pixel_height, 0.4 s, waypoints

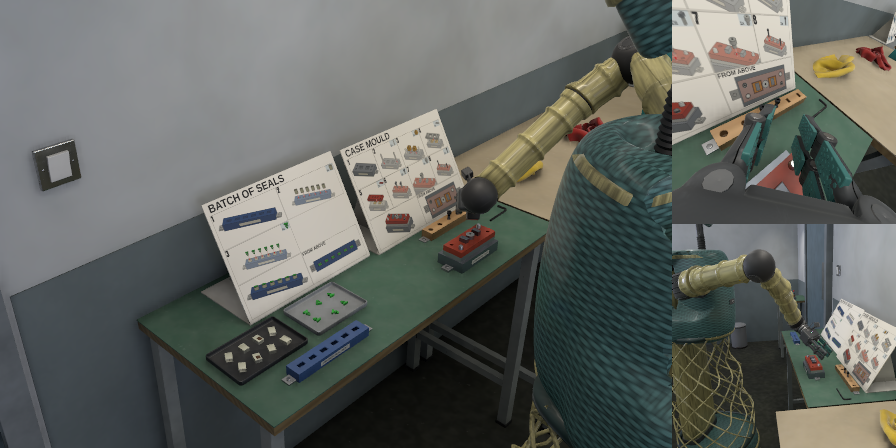R 362 938 1718, 8 56 83, 100 0 -9, 34. Base. Camera 1058, 0 50 86, 100 0 0

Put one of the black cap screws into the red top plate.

R465194119501443500500 B500500500
